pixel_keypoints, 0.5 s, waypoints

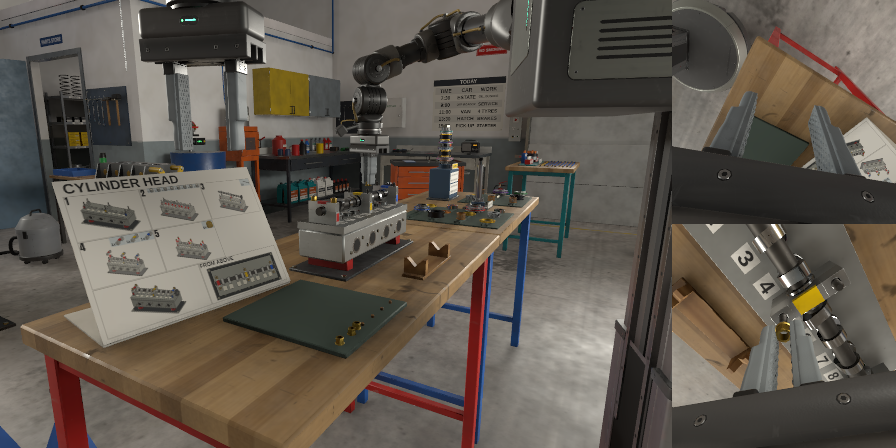R 89 -122 1201, 0 98 21, -60 -17 78, 12. L -129 -87 445, 0 98 20, -97 -5 23, 48. Base. Camera 343, 0 -98 -21

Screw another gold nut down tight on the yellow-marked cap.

R531371501533437504528437497 L366182499
